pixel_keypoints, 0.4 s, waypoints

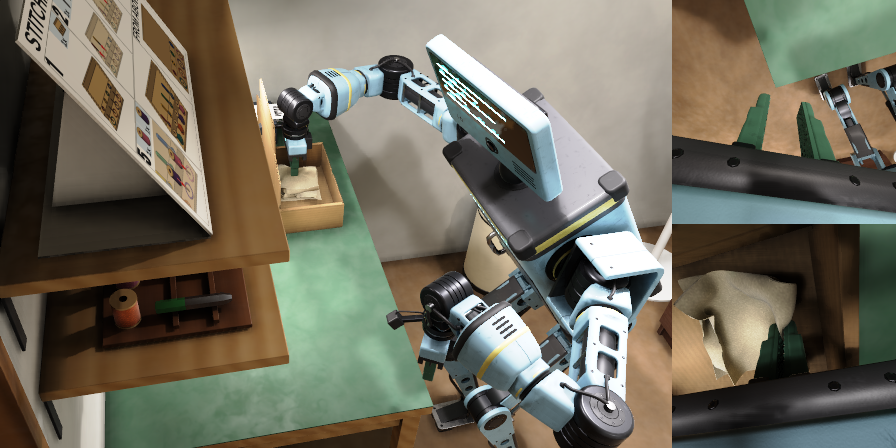R -114 -146 1938, -5 73 68, -20 -67 71, 3. L 184 278 1389, -4 73 69, 31 -64 70, 30. Base. Camera 1255, 5 -73 -68

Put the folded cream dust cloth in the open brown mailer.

R458363501458422500457412502 L602653500
